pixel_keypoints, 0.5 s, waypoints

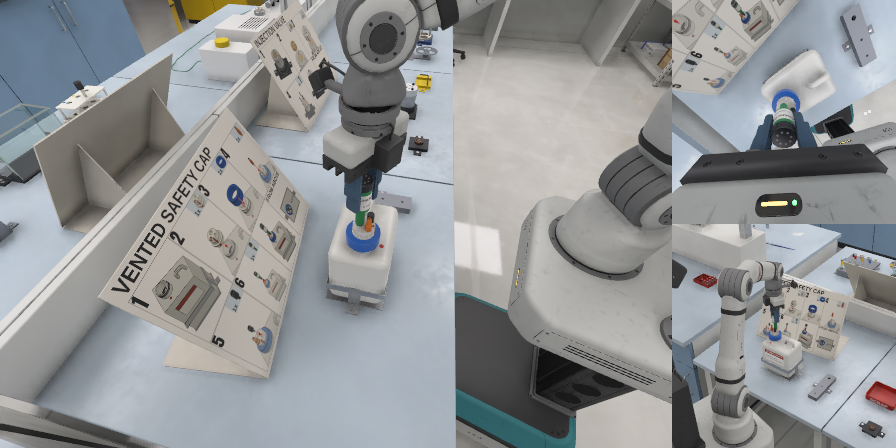R 39 -40 460, 1 66 75, 70 -54 47, 29. Base. Camera 582, 0 -65 -76

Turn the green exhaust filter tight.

R531348499513463514538451486 B500500500
